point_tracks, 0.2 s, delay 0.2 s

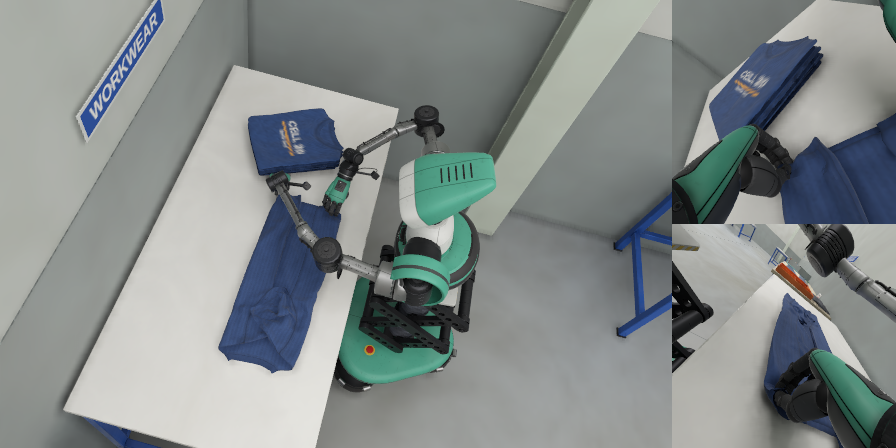R 1 -47 2120, -19 64 74, -37 65 -66, 0, tips 16 43 122, 20 56 125, 4 56 124, -12 52 122, -27 54 110. L -200 -110 2131, -12 60 79, -8 79 -61, 0, tips 16 -47 121, 21 -58 126, 4 -56 125, -13 -51 122, -28 -53 110. Base. Camera 2623, 12 -52 -85
0: (341.6, 188.8, 2.031)
1: (336.2, 208.9, 2.127)
2: (334.2, 212.3, 2.114)
3: (0.016, 0.043, 0.122)
4: (0.020, 0.056, 0.125)
5: (0.004, 0.056, 0.124)
6: (-0.012, 0.052, 0.122)
7: (-0.027, 0.054, 0.110)
10: (283.9, 172.9, 2.036)
11: (282.0, 196.1, 2.125)
12: (282.8, 192.2, 2.137)
13: (0.016, -0.047, 0.121)
14: (0.021, -0.058, 0.126)
15: (0.004, -0.056, 0.125)
16: (-0.013, -0.051, 0.122)
17: (-0.028, -0.053, 0.110)
base: (0.000, 0.000, 0.000)

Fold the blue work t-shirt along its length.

0: (340.5, 190.2, 1.993)
1: (335.7, 209.6, 2.092)
2: (333.7, 213.3, 2.079)
3: (0.018, 0.067, 0.110)
4: (0.019, 0.039, 0.118)
5: (0.005, 0.051, 0.122)
10: (281.9, 174.2, 1.998)
11: (280.1, 197.0, 2.089)
12: (280.9, 192.8, 2.101)
13: (0.018, -0.066, 0.111)
14: (0.020, -0.040, 0.118)
15: (0.004, -0.049, 0.122)
